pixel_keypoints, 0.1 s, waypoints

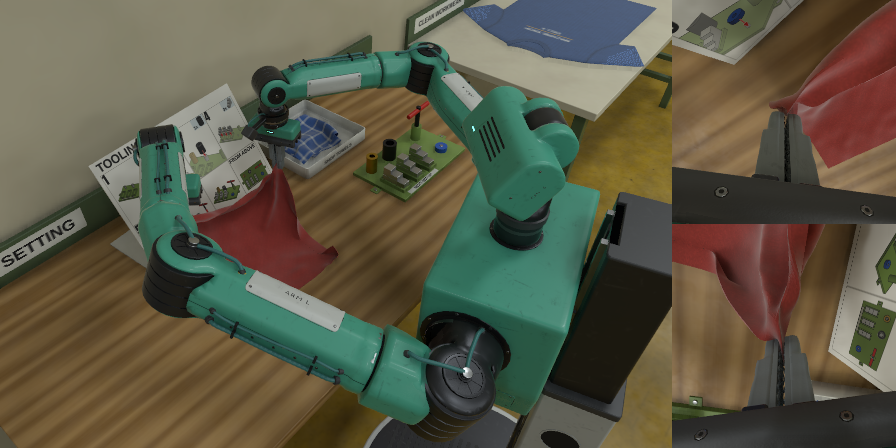R -139 -146 1392, 1 72 69, -94 -23 25, 3. L -330 2 1231, 0 72 69, 100 -4 4, 2. Base. Camera 1023, -1 -72 -69

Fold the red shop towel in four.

R442310463452378466439376465 L335398457350467460342468460 B500501500
